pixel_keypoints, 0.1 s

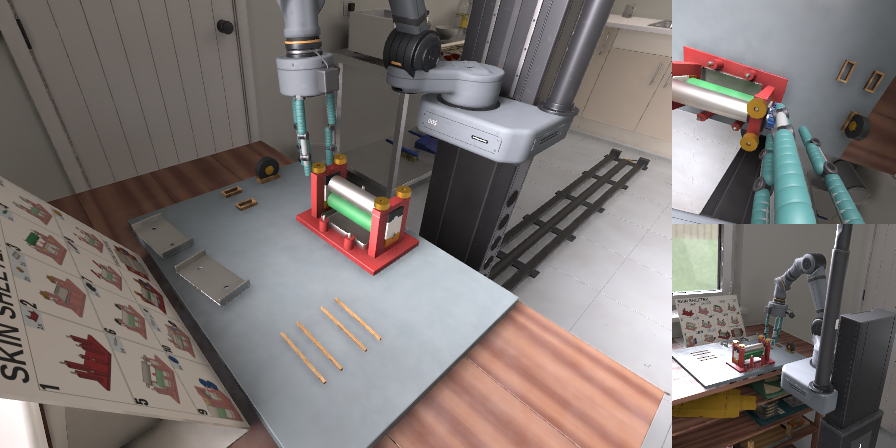R -44 -124 743, 6 86 51, -98 15 -15, 49. Base. Camera 467, 3 -80 -60

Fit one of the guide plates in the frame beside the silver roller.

R471290471494383474460389473
